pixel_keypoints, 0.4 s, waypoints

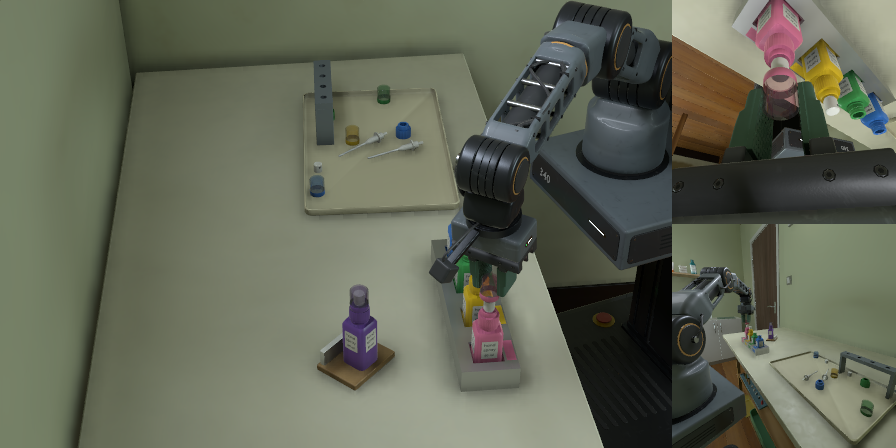R 208 69 1471, 11 72 68, -84 -31 45, 25. Base. Camera 1082, -3 -81 -58

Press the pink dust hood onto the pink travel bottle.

R654502511663602514648595507 B500500500
